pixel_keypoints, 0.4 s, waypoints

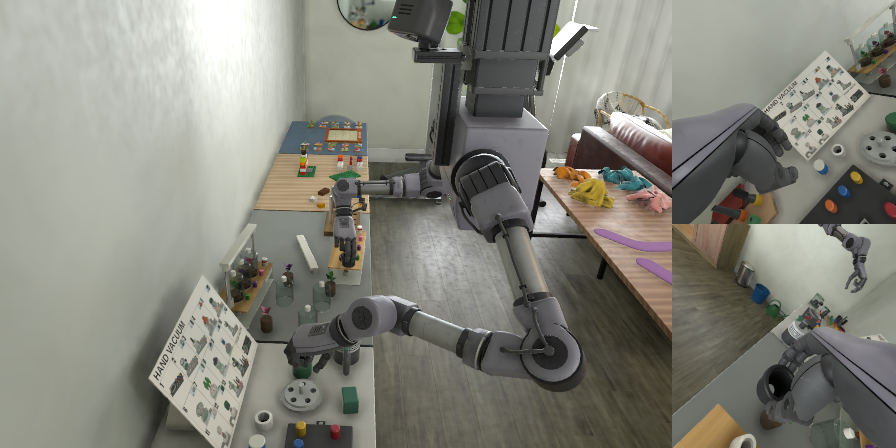R 46 111 1801, -2 93 38, 11 38 -92, 49, tips 15 15 124, 23 78 125, 5 78 125, -12 41 58, -27 38 53. L -60 301 1085, -17 85 50, 94 30 -18, 23, tips 15 -28 124, 22 -66 125, 5 -66 125, -11 -40 66, -27 -38 60. Base. Camera 1092, 1 -89 -46

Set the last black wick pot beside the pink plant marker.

R516472560515517547510521556t501513498i499493499m500493499r500501499l500501499 L480645500482713499461701501t500500500i500501500m500500500r500500500l500500500 B500500500
